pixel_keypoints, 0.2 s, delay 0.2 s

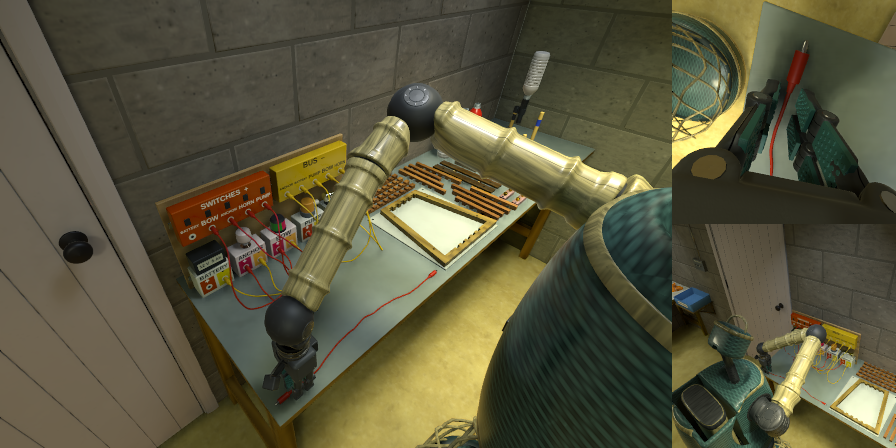R -82 350 751, 0 77 63, -67 -47 57, 20. Camera 762, 1 -78 -63

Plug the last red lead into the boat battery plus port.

R458692501465740509460729494
